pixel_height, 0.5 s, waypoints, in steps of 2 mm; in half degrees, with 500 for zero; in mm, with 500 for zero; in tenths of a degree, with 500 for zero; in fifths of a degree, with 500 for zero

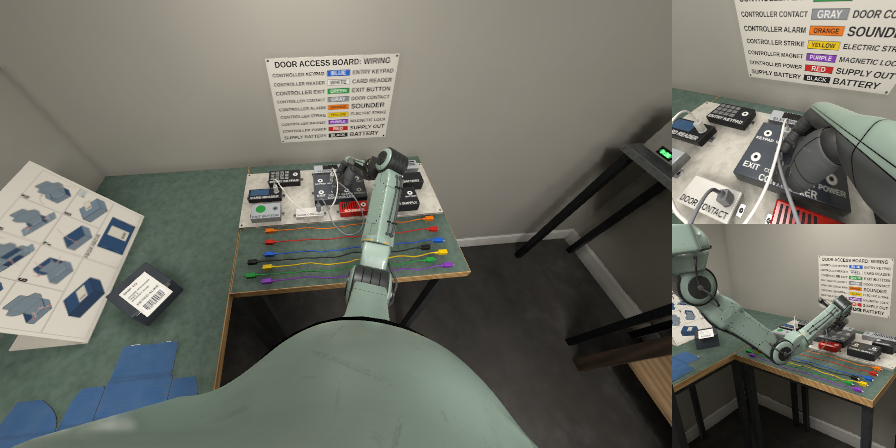R 1 648 656, -54 84 -8, -9 4 100, 13, tips 19 33 148, 20 79 150, 8 52 89, -13 48 80. Base. Head 14 53. Camera 1568, 0 80 60, 100 0 0

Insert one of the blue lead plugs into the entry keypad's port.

R348175486498503489499t500501500i500499500m500500501r500500500 B500500500 E499500
